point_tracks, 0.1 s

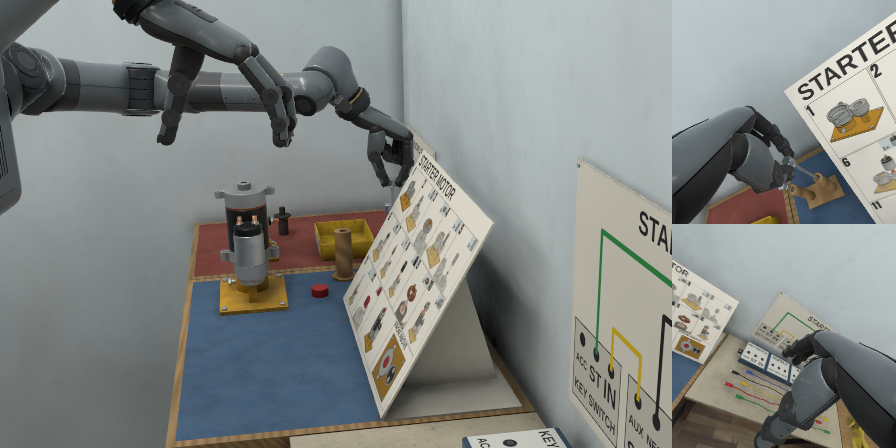R -111 -93 883, 5 95 31, 100 -2 -7, 96, tips 17 -13 122, 29 106 123, 6 107 125, -18 107 121. L 99 -81 1567, 5 95 30, -97 11 -21, 0, tips 15 -36 123, 24 -58 124, 6 -44 64, -13 -42 57. Base. Camera 1461, -5 -95 -31
0: (213.6, 6.4, 0.847)
1: (167.1, 131.5, 0.888)
2: (281.8, 127.8, 0.879)
3: (0.017, -0.013, 0.122)
4: (0.029, 0.106, 0.123)
5: (0.006, 0.107, 0.125)
6: (-0.018, 0.107, 0.121)
10: (388.7, 110.3, 1.531)
11: (385.2, 178.0, 1.565)
12: (396.0, 176.9, 1.569)
13: (0.015, -0.036, 0.123)
14: (0.024, -0.058, 0.124)
15: (0.006, -0.044, 0.064)
16: (-0.013, -0.042, 0.057)
base: (0.000, 0.000, 0.000)

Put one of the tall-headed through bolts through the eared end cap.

0: (213.4, 6.4, 0.847)
1: (166.9, 131.5, 0.888)
2: (281.6, 127.7, 0.879)
10: (386.7, 82.1, 1.516)
11: (383.2, 151.1, 1.549)
12: (394.1, 150.0, 1.554)
13: (0.019, -0.053, 0.117)
14: (0.024, -0.043, 0.118)
15: (0.006, -0.045, 0.064)
